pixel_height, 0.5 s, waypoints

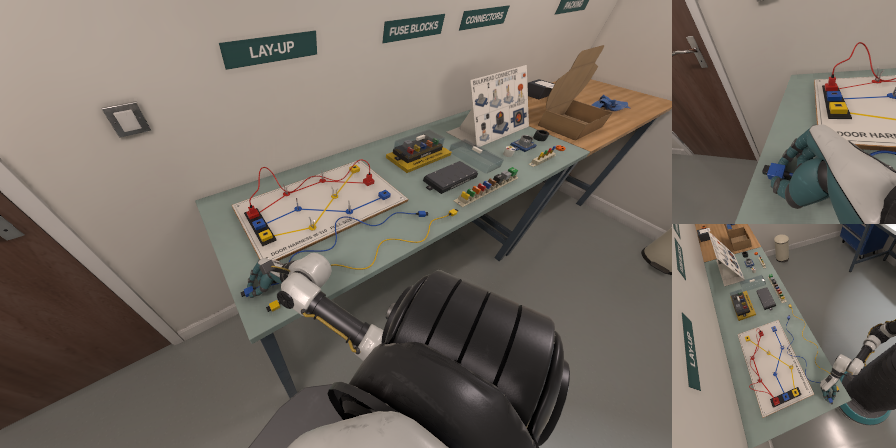R -229 657 392, -62 73 -29, -42 0 91, 5, tips 16 33 124, 16 62 125, 7 44 64, -9 41 57, -21 40 52. Base. Head -52 45. Camera 680, 0 72 70, 100 0 0

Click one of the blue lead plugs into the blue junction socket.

R244260122516488496495t501519493i503480492m500500499r499502499l500500500 B500500500 E501500
